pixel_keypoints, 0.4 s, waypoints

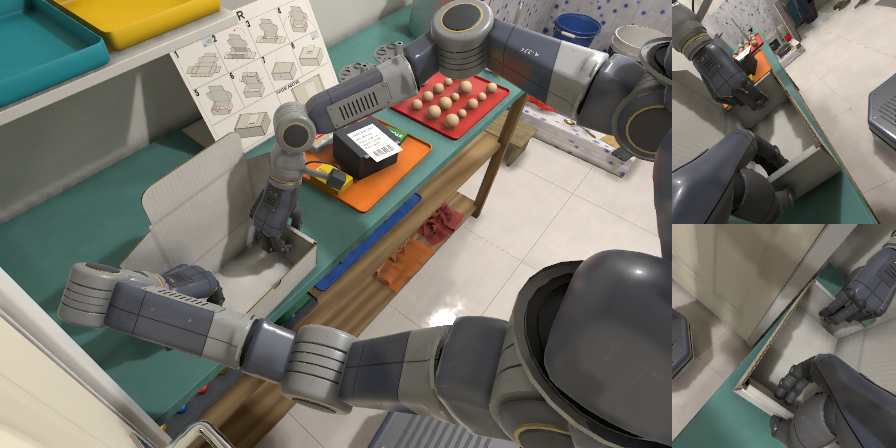R -89 26 856, 16 43 89, -59 76 -27, 17, tips 16 33 123, 23 64 124, 6 66 124, -10 43 58, -22 41 53. L -226 159 753, -3 64 77, -60 60 -52, 4, tips 14 -37 123, 22 -56 124, 6 -56 124, -11 -44 56, -22 -42 51. Base. Camera 1544, 2 -65 -76

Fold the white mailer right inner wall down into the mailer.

R446462515458514502451524503t503525490i498488496m500486495r500500500l501501499 L354584508367645508375634504t503473488i498512495m499514493r500501500l500500500 B500500500
